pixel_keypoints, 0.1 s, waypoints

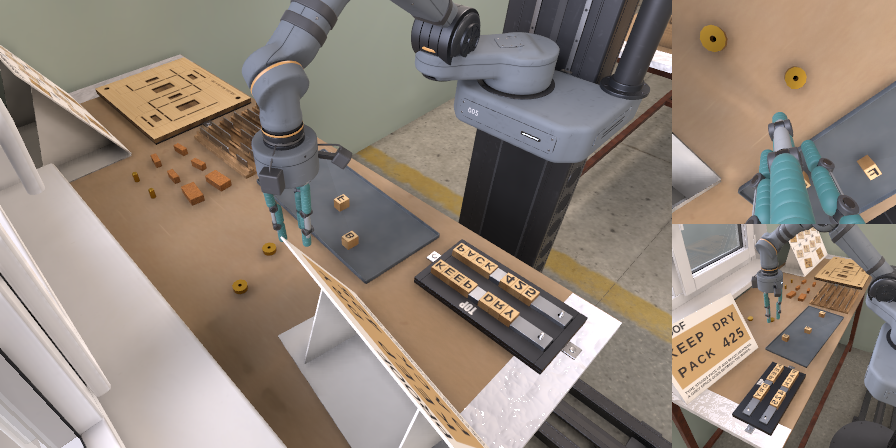R -70 13 871, 4 72 69, -68 -48 55, 37. Base. Camera 1474, -3 -73 -69

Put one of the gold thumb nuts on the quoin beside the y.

R429427519449515519427494515 B500501500
